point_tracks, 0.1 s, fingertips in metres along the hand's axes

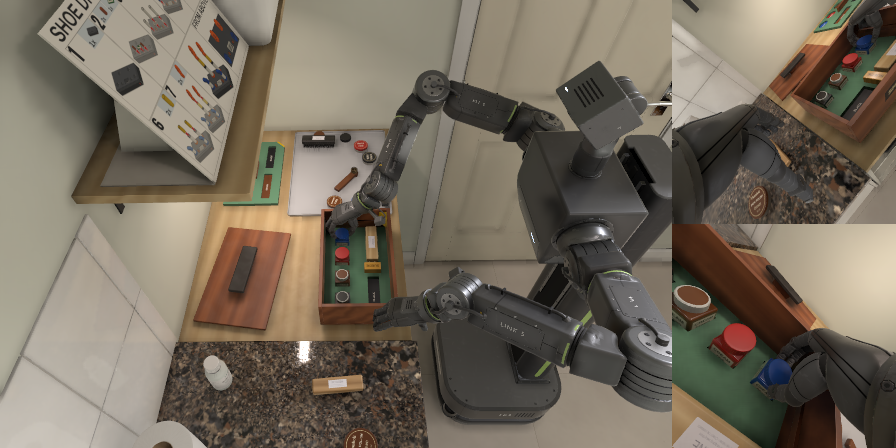R 19 27 1305, -2 63 78, -100 3 -5, 31, tips 12 18 104, 21 61 105, 5 62 105, -8 34 51, -17 33 47. L 142 213 976, 4 63 78, 96 18 -19, 81, tips 13 10 103, 18 -89 104, 3 -90 105, -11 -90 102, -24 -88 86. Base. Camera 1088, -3 -63 -78
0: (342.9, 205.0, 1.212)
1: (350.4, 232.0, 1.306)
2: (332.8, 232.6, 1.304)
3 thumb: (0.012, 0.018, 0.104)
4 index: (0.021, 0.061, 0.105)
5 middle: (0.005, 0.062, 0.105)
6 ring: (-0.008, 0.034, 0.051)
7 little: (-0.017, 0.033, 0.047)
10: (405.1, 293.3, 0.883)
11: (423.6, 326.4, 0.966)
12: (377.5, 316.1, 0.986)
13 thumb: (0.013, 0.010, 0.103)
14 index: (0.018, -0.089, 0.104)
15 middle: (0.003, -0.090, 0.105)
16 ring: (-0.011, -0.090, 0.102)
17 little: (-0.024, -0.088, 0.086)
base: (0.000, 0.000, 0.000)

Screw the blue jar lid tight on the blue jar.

0: (342.6, 205.6, 1.212)
1: (347.5, 233.4, 1.304)
2: (335.4, 231.5, 1.308)
3 thumb: (0.017, 0.059, 0.085)
4 index: (0.018, 0.038, 0.097)
5 middle: (0.004, 0.040, 0.096)
6 ring: (-0.008, 0.034, 0.050)
7 little: (-0.017, 0.033, 0.045)
10: (405.0, 293.3, 0.883)
11: (423.5, 326.5, 0.966)
12: (377.5, 316.2, 0.986)
